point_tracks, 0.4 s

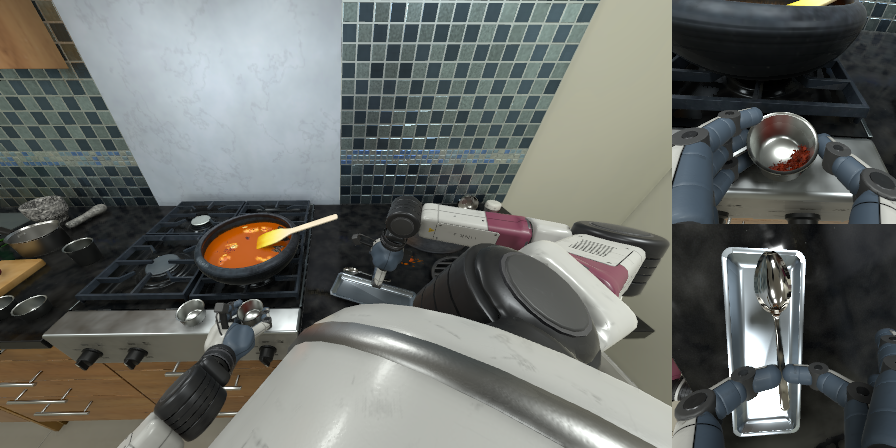R 113 151 645, -15 72 68, 26 -64 73, 0, tips 0 -12 129, 23 87 141, 0 6 131, -23 87 140. L -219 226 570, 0 -19 98, 100 -1 0, 58, tips 0 37 145, 23 -28 146, 0 -38 147, -23 -33 147. Camera 1472, 0 -82 -57
0: (387.3, 248.8, 0.564)
1: (373.9, 278.2, 0.638)
2: (374.8, 272.5, 0.653)
3: (0.000, -0.012, 0.129)
4: (0.023, 0.087, 0.141)
5: (0.000, 0.006, 0.131)
6: (-0.023, 0.087, 0.140)
10: (226.9, 345.9, 0.453)
11: (264.4, 311.6, 0.570)
12: (233.9, 311.8, 0.570)
13: (0.000, 0.037, 0.145)
14: (0.023, -0.028, 0.146)
15: (0.000, -0.038, 0.147)
16: (-0.023, -0.033, 0.147)

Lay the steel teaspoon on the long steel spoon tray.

0: (386.3, 255.1, 0.574)
1: (373.2, 283.2, 0.649)
2: (374.2, 277.6, 0.663)
3: (0.000, -0.009, 0.128)
5: (0.000, -0.001, 0.126)
10: (226.8, 345.9, 0.452)
11: (265.0, 311.6, 0.570)
12: (233.2, 311.8, 0.570)
13: (0.000, 0.039, 0.145)
14: (0.023, -0.031, 0.146)
15: (0.000, -0.040, 0.147)
16: (-0.023, -0.036, 0.147)
